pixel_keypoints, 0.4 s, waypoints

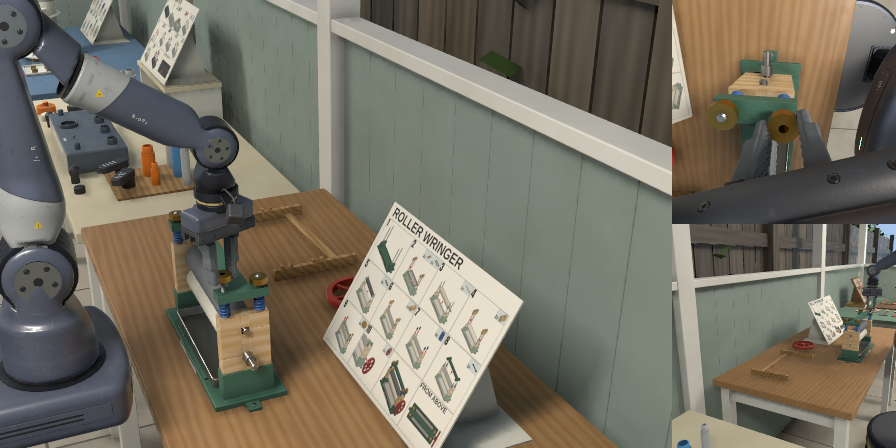R -185 80 1432, 1 92 40, -72 29 -63, 27. Base. Camera 898, -1 -91 -41

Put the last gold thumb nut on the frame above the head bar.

R381482504391580498381585510 B500500500
